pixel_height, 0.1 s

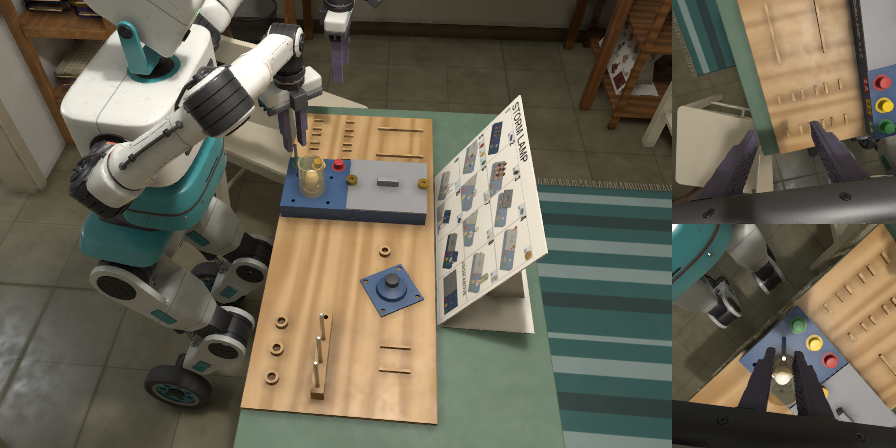R -107 890 984, 0 100 0, 83 0 55, 24. L -3 861 1218, 0 100 0, -19 0 -98, 71. Base. Camera 1049, -1 77 64, 100 2 0

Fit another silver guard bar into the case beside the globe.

R294135195500489500500 L340067188 B500500500
